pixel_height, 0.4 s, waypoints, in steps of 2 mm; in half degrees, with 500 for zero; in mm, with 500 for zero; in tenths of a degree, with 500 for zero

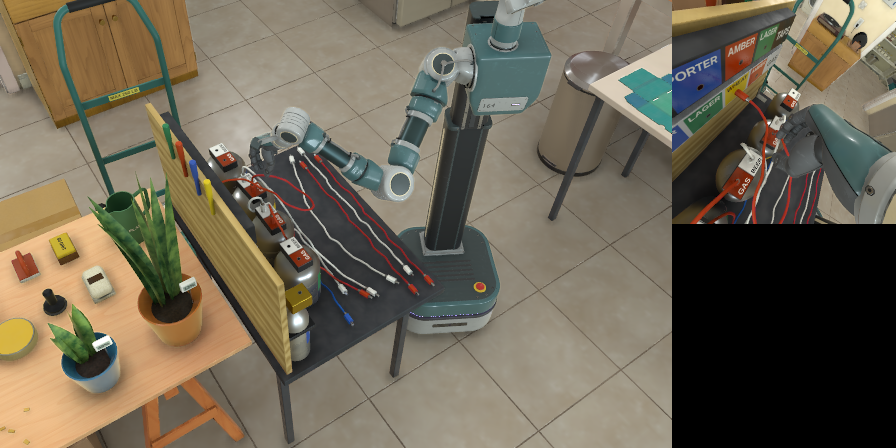R -191 1287 1262, -8 99 -15, -65 6 76, 22, tips 15 28 124, 23 65 125, 6 65 125, -10 40 66, -21 39 60. Base. Camera 2334, 1 77 64, 100 -1 0

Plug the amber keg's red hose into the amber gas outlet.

R294189527511455520499t500500500i501501500m500501500r500500499l500500500 B500500500
